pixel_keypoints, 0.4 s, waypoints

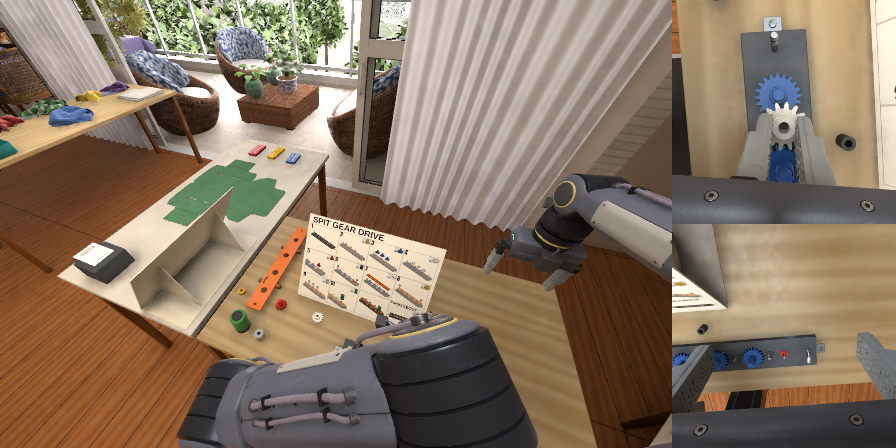R 401 115 557, 0 71 71, 94 24 -25, 110. L 122 330 654, -34 52 79, 49 -62 62, 17. Base. Camera 1597, 0 -71 -71

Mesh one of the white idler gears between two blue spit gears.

R712522500 L575693547550696531548707546 B500500500
